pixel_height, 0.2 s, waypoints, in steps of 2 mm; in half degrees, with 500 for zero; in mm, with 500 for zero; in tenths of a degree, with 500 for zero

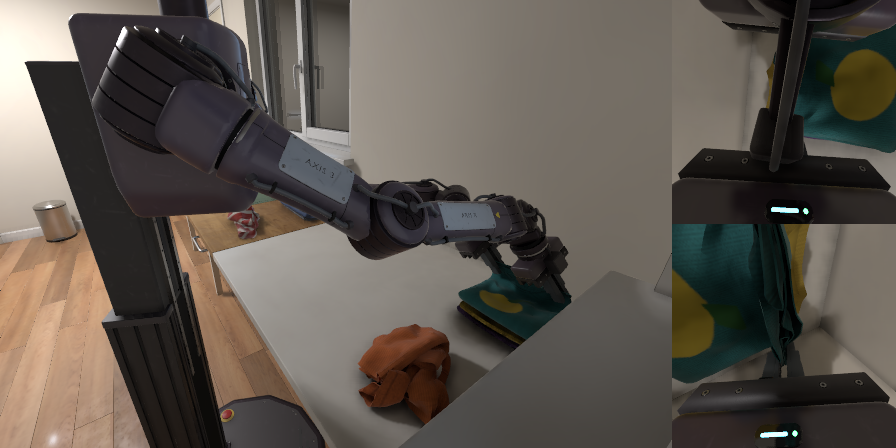R 484 403 548, 58 80 -14, 74 -45 49, 7. L 407 403 666, 58 80 -13, -74 46 -49, 9. Base. Camera 1305, 0 39 92, 100 1 0

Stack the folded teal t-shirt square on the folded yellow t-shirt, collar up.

R559293451500500500498 L497266451500500500498 B500500500
